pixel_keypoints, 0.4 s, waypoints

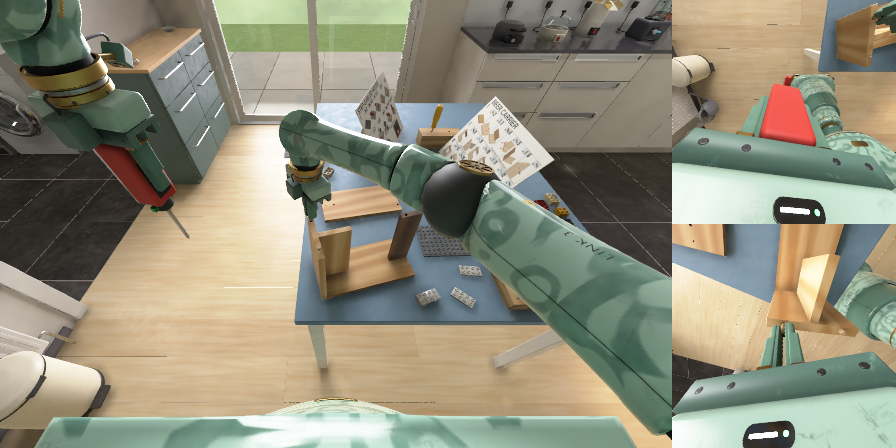R -62 -28 616, -2 64 76, 59 62 -51, 6. L -283 -68 373, -2 63 77, 97 19 -14, 42. Base. Head 0 50. Camera 710, 0 -64 -77

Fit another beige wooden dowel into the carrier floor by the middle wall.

R470429515472481509476489516 L248303496324433499294424496 B500500499
